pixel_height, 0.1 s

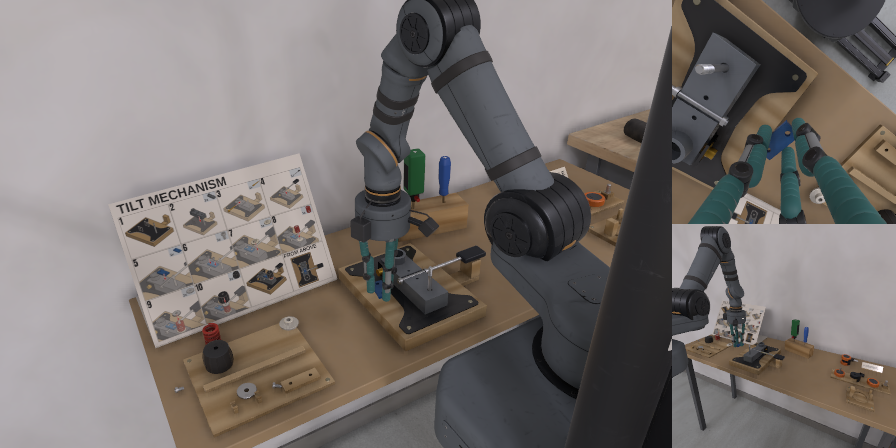R 55 670 855, -1 100 -1, 29 0 -96, 29. Base. Camera 772, -3 52 85, 100 5 0

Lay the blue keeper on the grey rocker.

R400269112501488500491
